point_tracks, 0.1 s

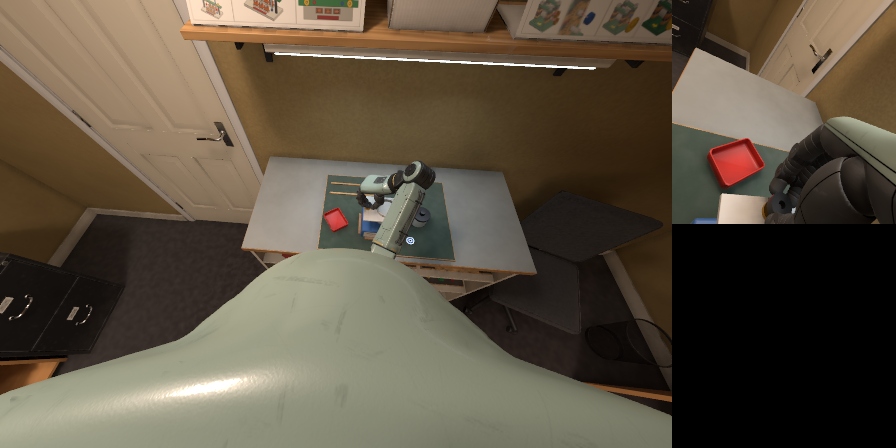R 129 -78 877, 1 47 89, -83 -49 27, 17, tips 19 38 148, 31 75 150, 7 74 149, -13 51 67. Camera 915, 0 -48 -88
0: (372.3, 184.2, 0.771)
1: (372.1, 205.4, 0.872)
2: (364.0, 201.0, 0.882)
3: (0.019, 0.038, 0.148)
4: (0.031, 0.075, 0.150)
5: (0.007, 0.074, 0.149)
6: (-0.013, 0.051, 0.067)

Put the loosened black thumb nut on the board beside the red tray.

0: (372.4, 183.5, 0.769)
1: (370.4, 203.9, 0.872)
2: (365.3, 201.7, 0.877)
3: (0.021, 0.063, 0.140)
4: (0.029, 0.062, 0.146)
5: (0.008, 0.065, 0.145)
6: (-0.013, 0.051, 0.068)
